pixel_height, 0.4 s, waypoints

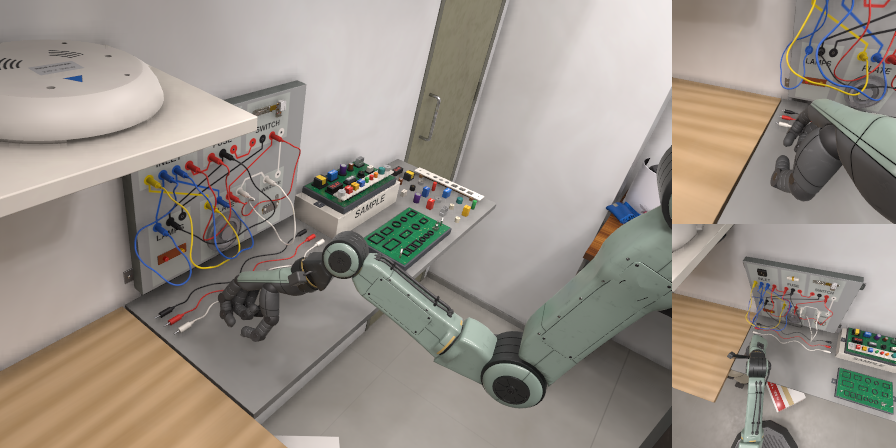R -90 730 691, -32 86 -40, -77 1 64, 9, tips 22 37 128, 24 76 131, 8 53 90, -13 48 80. Base. Camera 790, 7 55 83, 99 -13 0

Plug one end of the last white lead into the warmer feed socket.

R191314027507497503501t500500500i499501500m500500500r500500499 B500500500
